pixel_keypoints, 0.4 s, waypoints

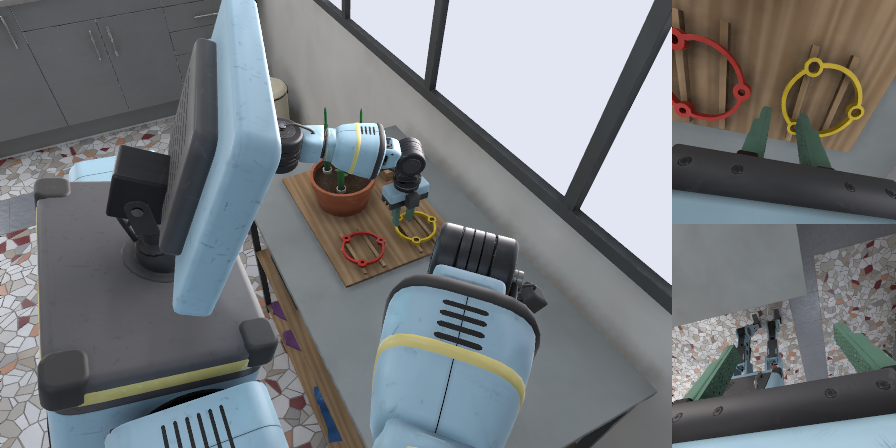R 128 184 586, 1 69 72, 42 65 -63, 110. L 178 -14 1261, 2 70 72, 91 -31 28, 30. Base. Camera 986, -1 -69 -72

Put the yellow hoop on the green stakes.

R617639500 L565461537568505533555511535 B500500500
